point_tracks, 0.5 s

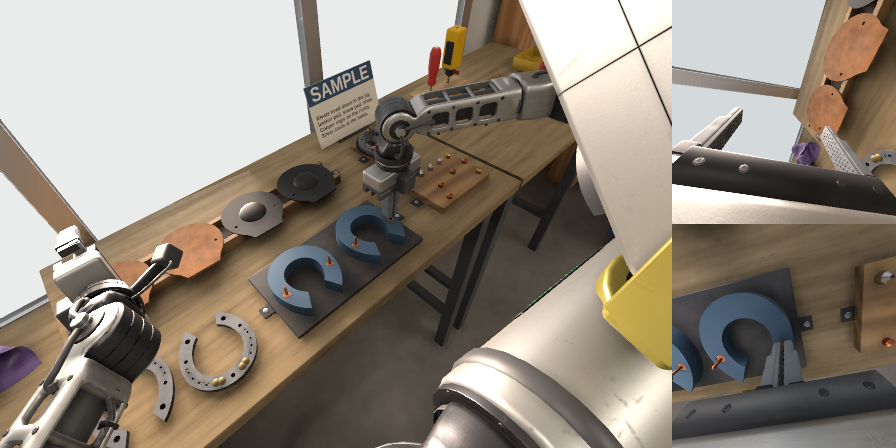R 112 -29 748, 6 69 72, 75 -50 42, 3. L -334 63 502, -59 -25 77, 28 83 49, 110. Base. Camera 582, -6 -69 -72
0: (391.8, 161.9, 0.662)
1: (384.9, 211.7, 0.743)
2: (392.7, 206.2, 0.753)
10: (105.3, 304.1, 0.410)
11: (122.9, 301.6, 0.534)
12: (66.4, 230.1, 0.471)
base: (0.000, 0.000, 0.000)

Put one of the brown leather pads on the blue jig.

0: (391.8, 161.1, 0.660)
1: (383.1, 212.4, 0.739)
2: (394.5, 204.3, 0.754)
10: (105.5, 304.5, 0.412)
11: (118.2, 295.9, 0.530)
12: (72.8, 238.5, 0.479)
